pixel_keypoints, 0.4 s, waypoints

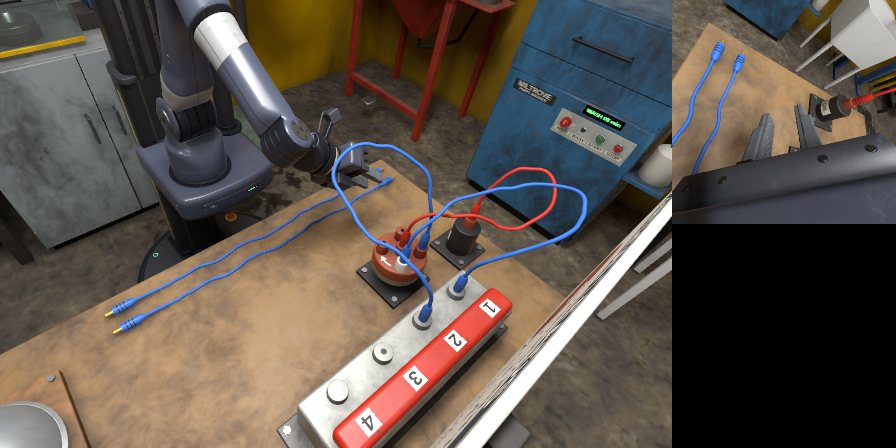R 72 -91 802, 69 21 69, 72 -22 -66, 28. Base. Camera 661, 7 -66 -74

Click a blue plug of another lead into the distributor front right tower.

R506397577531414576548418579 B500500500
